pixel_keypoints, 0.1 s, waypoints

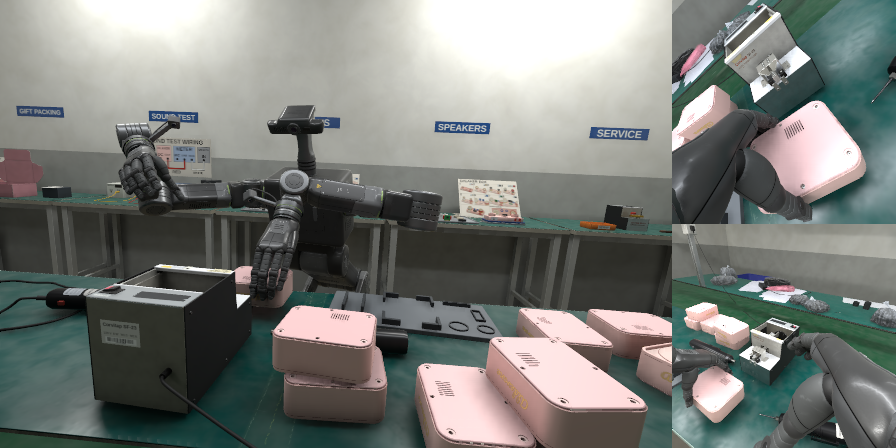R -358 -65 685, 57 82 3, 11 -5 -99, 96, tips 15 -21 118, 21 115 119, 4 115 120, -12 116 116, -28 113 96. L -144 124 676, -9 98 17, 15 -16 98, 96, tips 15 9 124, 22 -108 123, 3 -103 126, -13 -103 121, -28 -100 105. Base. Camera 303, 5 -98 -17

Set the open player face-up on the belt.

R315390495364456489343441487t500500500i500500500m500500500r500501500l500500500 L457468484446540475427555490t500464502i499521505m501511500r500507501l500500500 B500500500
